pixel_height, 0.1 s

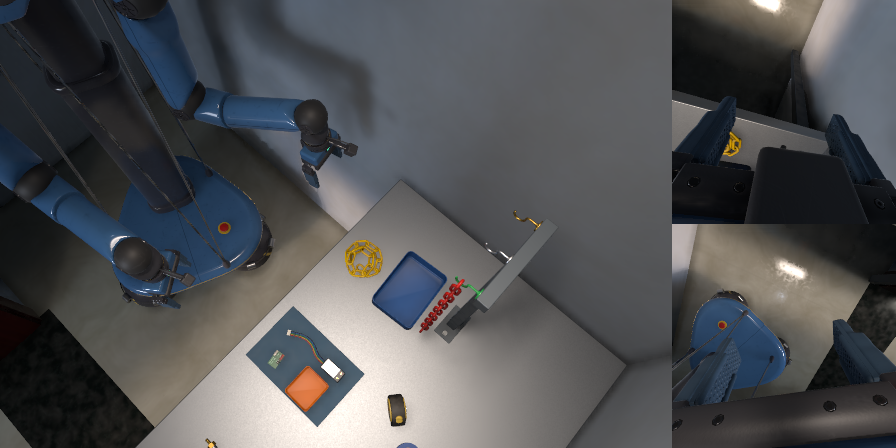R -384 1314 336, 15 99 -2, -16 1 -99, 94. L -30 1295 639, 12 99 -7, 56 -1 83, 94. Base. Camera 1424, 0 94 35, 100 0 0

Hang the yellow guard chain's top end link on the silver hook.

R178284108500500500500 L324167128500500500500 B512491496
